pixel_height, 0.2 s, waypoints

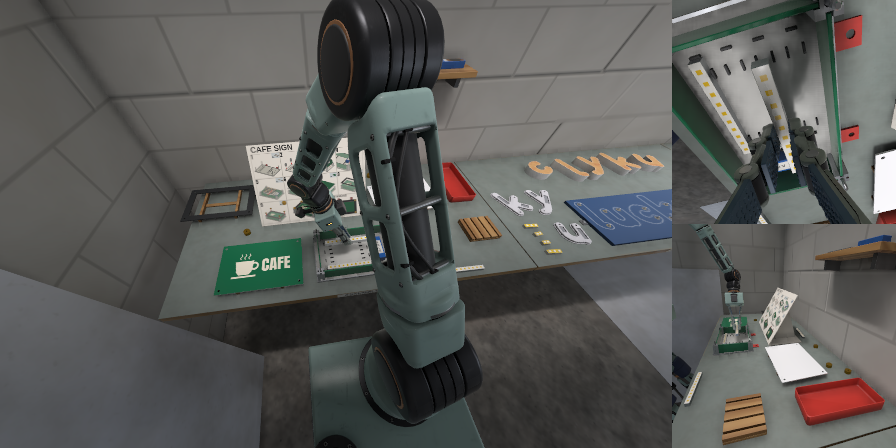R 33 609 444, 38 92 6, -15 0 99, 13. Base. Head -8 50. Camera 691, 0 77 64, 100 0 0

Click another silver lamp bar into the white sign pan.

R344239071500499500487 B500500500
